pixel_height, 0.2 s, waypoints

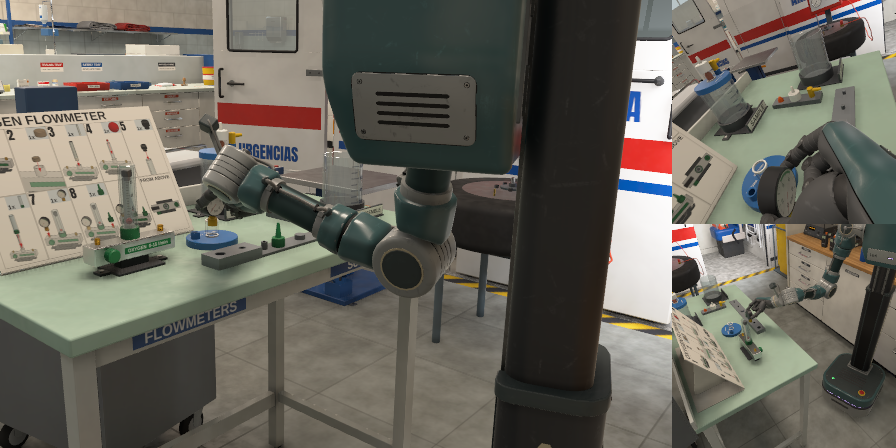R -225 283 1241, -64 53 55, 65 0 76, 27, tips 14 18 124, 15 75 126, 6 45 62, -10 42 56, -22 42 51. Base. Camera 395, 1 25 97, 100 -2 0

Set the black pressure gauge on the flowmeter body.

R161204122500501499486t501515497i501485497m500500500r500499500l500500500 B500500500
